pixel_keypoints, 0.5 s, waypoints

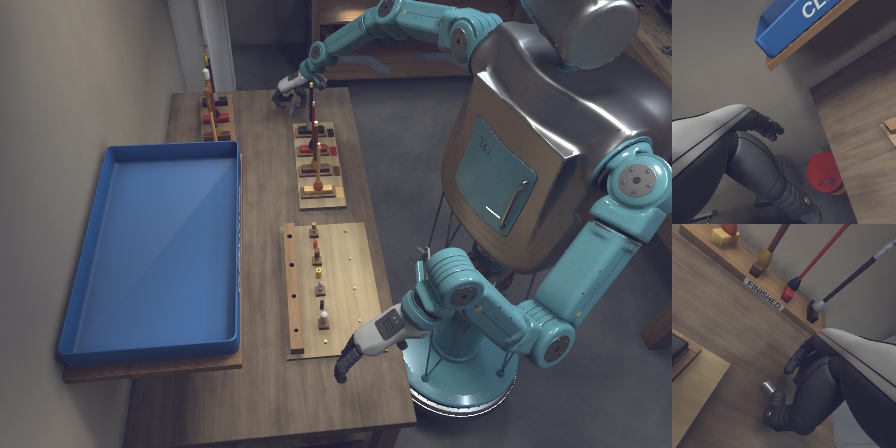R -149 -376 1699, -4 63 77, -100 -7 0, 15, tips 17 26 106, 17 68 107, 6 44 75. L 60 223 871, -4 63 77, 90 -31 30, 96, tips 15 12 123, 21 -106 124, 4 -106 125. Base. Camera 1104, 4 -63 -77

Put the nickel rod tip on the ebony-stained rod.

R453292514461338513447336513t500500500i500500500m500500500 L542645500 B500500500
